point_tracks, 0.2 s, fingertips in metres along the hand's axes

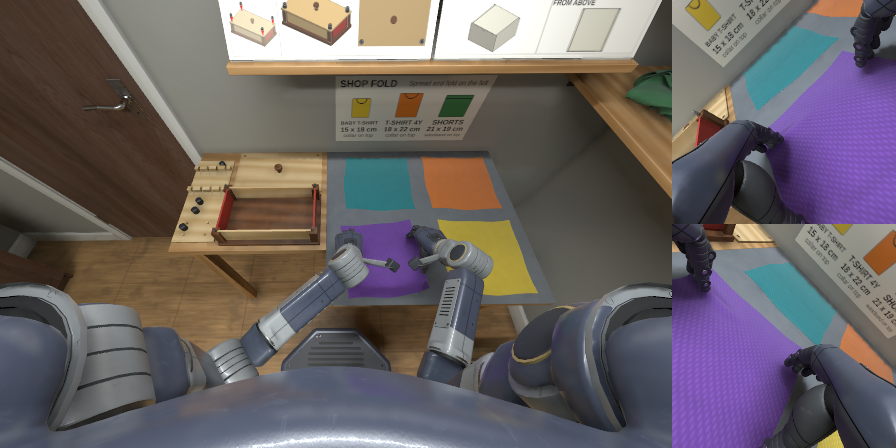R 249 87 752, 0 50 87, -19 -85 49, 96, tips 15 -12 123, 21 106 124, 4 106 125, -12 107 121, -28 101 103. L 53 97 748, 1 49 87, -9 87 -49, 96, tips 15 12 123, 21 -104 125, 4 -106 125, -12 -107 121, -28 -104 102. Base. Head 0 60. Camera 724, 0 -50 -87
0: (428.1, 233.3, 0.648)
1: (422.2, 268.8, 0.724)
2: (409.0, 234.8, 0.781)
3 thumb: (0.015, -0.012, 0.123)
4 index: (0.021, 0.106, 0.124)
5 middle: (0.004, 0.106, 0.125)
6 ring: (-0.012, 0.107, 0.121)
7 little: (-0.028, 0.101, 0.103)
10: (354.7, 237.1, 0.644)
11: (351.0, 272.6, 0.719)
12: (353.2, 237.6, 0.777)
13 thumb: (0.015, 0.012, 0.123)
14 index: (0.021, -0.104, 0.125)
15 middle: (0.004, -0.106, 0.125)
16 ring: (-0.012, -0.107, 0.121)
17 little: (-0.028, -0.104, 0.102)
base: (0.000, 0.000, 0.000)
head: (0.001, 1.048)

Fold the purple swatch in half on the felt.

0: (426.9, 234.7, 0.655)
1: (421.2, 269.7, 0.731)
2: (408.2, 235.9, 0.787)
3 thumb: (0.015, -0.011, 0.123)
10: (354.6, 238.4, 0.650)
11: (351.0, 273.4, 0.725)
12: (353.2, 238.6, 0.782)
14 index: (0.021, -0.106, 0.125)
16 ring: (-0.012, -0.106, 0.122)
17 little: (-0.029, -0.104, 0.102)
